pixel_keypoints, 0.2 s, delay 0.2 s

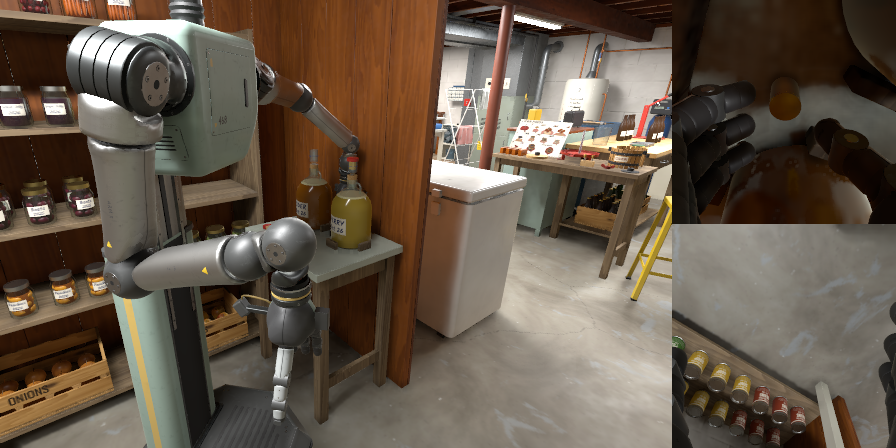R -69 248 599, -1 94 35, 18 -34 92, 126, tips 0 -75 145, 23 74 147, 0 74 147, -23 74 147. L 34 -40 1599, -7 93 37, -53 28 -80, 38, tips 0 29 145, 23 -27 147, 0 -27 147, -23 -27 147. Base. Camera 586, 1 -94 -35

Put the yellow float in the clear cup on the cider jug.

R455631500443778500469681500 L509455506504496509509491502t500493500i500507500m500507500r500507500 B500500500
